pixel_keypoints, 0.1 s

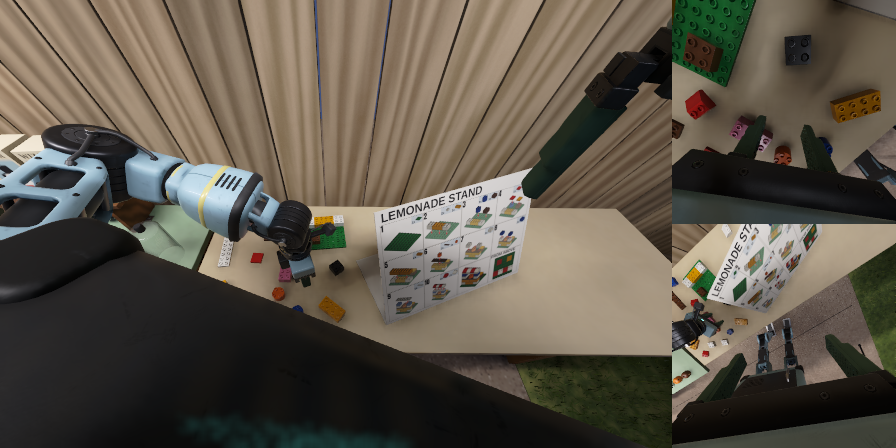R 223 -20 172, 0 62 79, 94 27 -21, 110. L -86 129 589, 0 61 79, 34 74 -58, 50. Base. Head 20 52. Camera 1376, 0 -62 -79

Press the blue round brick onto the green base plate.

R941117503 L454563445467615452458579454 B500500500
